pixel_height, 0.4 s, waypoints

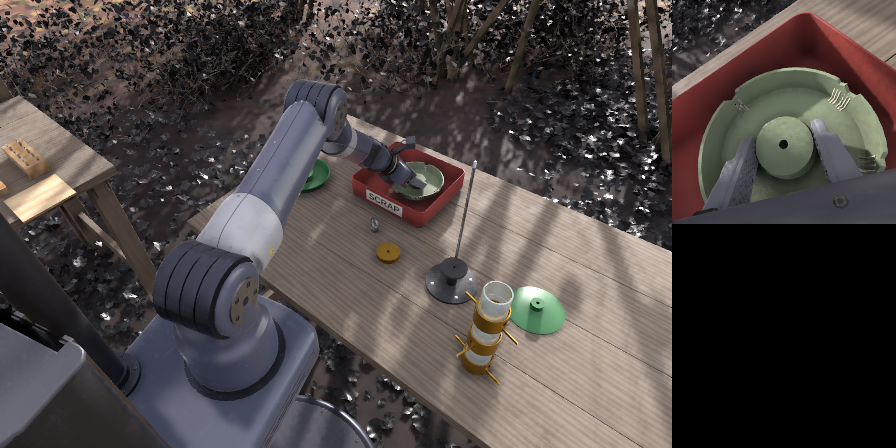R 174 836 980, 65 70 31, 43 0 -90, 49. Base. Camera 881, -4 71 70, 100 6 0

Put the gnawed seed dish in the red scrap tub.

R414184023500500500484 B500500500
